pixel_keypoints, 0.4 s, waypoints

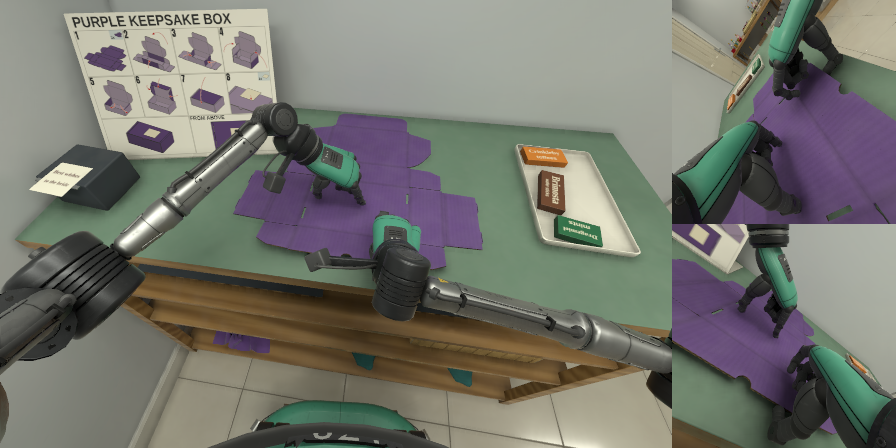R 81 52 545, 3 42 91, 18 -90 41, 32, tips 15 14 108, 16 80 109, 6 43 75, -9 40 66, -21 39 60. L 9 -52 616, 3 45 89, -99 -12 9, 56, tips 8 1 124, 12 -94 126, 6 -45 63, -10 -43 56, -22 -41 51. Base. Head 3 47. Camera 470, 0 -61 -79

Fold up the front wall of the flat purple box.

R560458475548520489551486481t500501499m500500500r500501500l500500500 L502422535488470525515475529t507493502i504504501m500500500r500500500l500500500 E501500
